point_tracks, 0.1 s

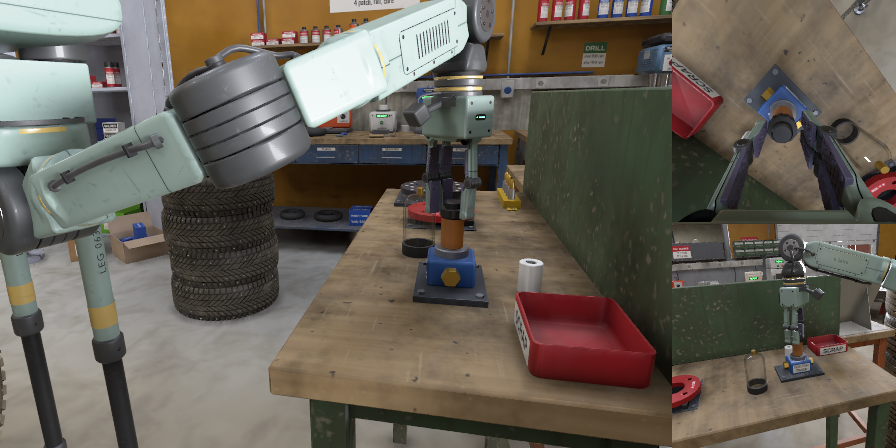R 168 -31 661, 2 96 27, -51 -22 83, 43. Camera 1157, -2 -96 -27
0: (455.7, 115.8, 0.629)
1: (468.4, 205.7, 0.635)
2: (436.5, 197.9, 0.687)

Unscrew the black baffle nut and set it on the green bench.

0: (455.8, 115.9, 0.628)
1: (463.6, 206.9, 0.629)
2: (441.5, 197.2, 0.691)
